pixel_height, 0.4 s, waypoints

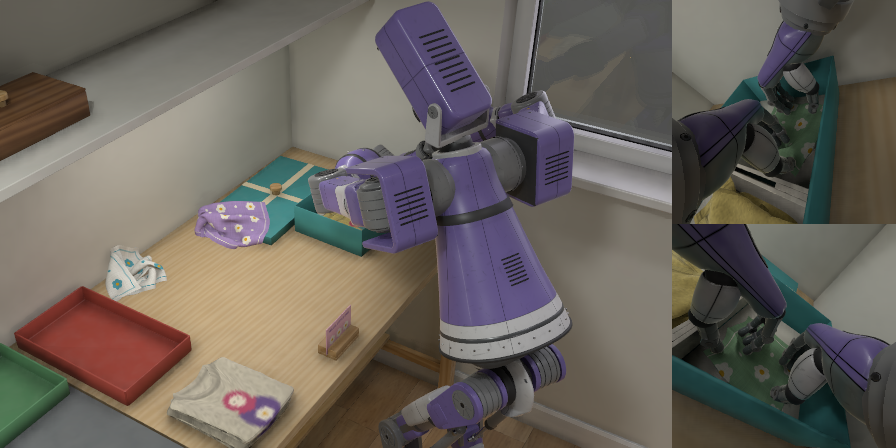R 196 1253 2077, -1 100 3, -81 -2 59, 37, tips 15 21 124, 21 72 125, 4 73 125, -12 73 121. L 148 1253 2006, 10 99 2, 7 1 -100, 25, tips 15 -29 124, 21 -68 125, 4 -71 125, -12 -65 121. Base. Camera 1281, 0 55 83, 100 0 0

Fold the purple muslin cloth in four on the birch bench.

R395158127500496504501t500500500i500501500m500500500r500500500 L378172128505496503507t500506500i500497500m500500500r500493500 B500500500
